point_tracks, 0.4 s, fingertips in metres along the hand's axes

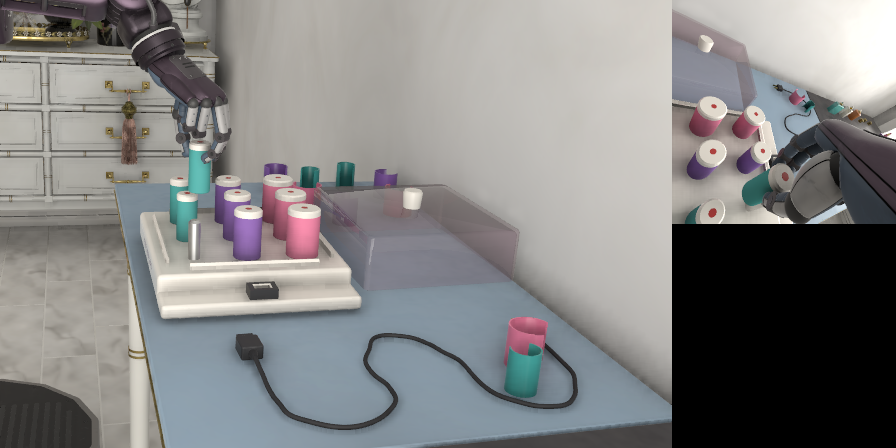R -167 -90 1084, -7 95 30, 90 19 -40, 20, tips 12 22 104, 20 55 105, 5 53 106, -8 35 47, -18 35 43. Base. Camera 418, 7 -95 -30
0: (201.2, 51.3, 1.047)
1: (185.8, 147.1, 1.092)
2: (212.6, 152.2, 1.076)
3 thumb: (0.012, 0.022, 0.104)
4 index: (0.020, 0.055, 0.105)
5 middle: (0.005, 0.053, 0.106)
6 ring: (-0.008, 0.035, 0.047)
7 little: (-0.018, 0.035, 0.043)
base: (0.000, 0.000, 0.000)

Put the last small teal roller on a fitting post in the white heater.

0: (198.0, 62.8, 1.017)
1: (188.0, 161.9, 1.059)
2: (204.5, 165.4, 1.047)
3 thumb: (0.014, 0.040, 0.099)
4 index: (0.019, 0.047, 0.103)
5 middle: (0.005, 0.045, 0.102)
6 ring: (-0.008, 0.035, 0.048)
